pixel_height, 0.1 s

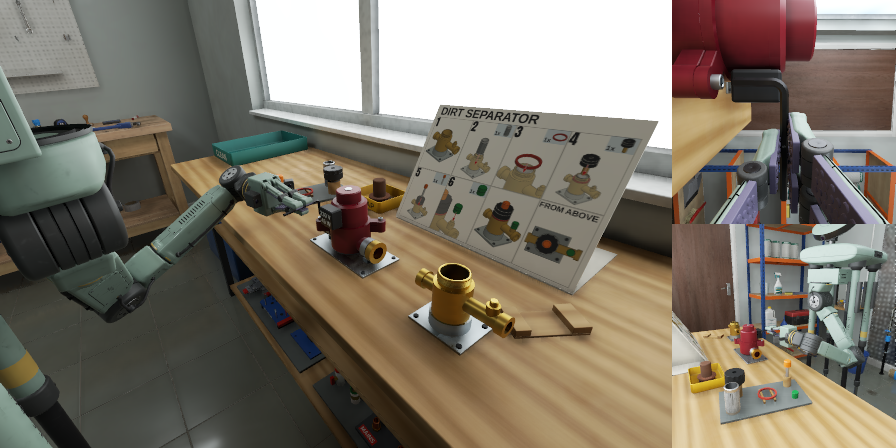R -94 268 624, 71 0 -70, 0 -100 0, 4. Base. Camera 390, -3 45 89, 100 7 0

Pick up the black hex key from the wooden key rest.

R299208116500500500496 B500500500
